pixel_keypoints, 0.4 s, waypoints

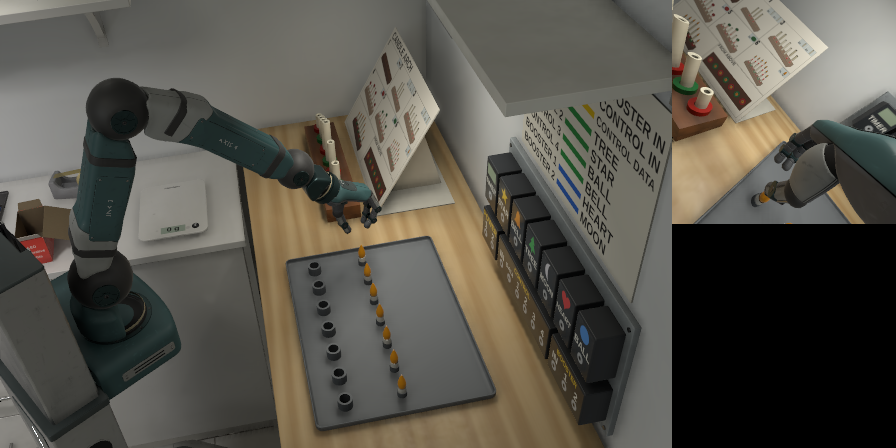R 44 0 1609, 13 74 66, 90 -36 23, 26, tips 15 26 125, 24 67 125, 6 67 125. Base. Camera 1131, -7 -77 -64

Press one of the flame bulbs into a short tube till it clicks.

R517454497515524497532515496t500500500i500500500m500499500 B499500500
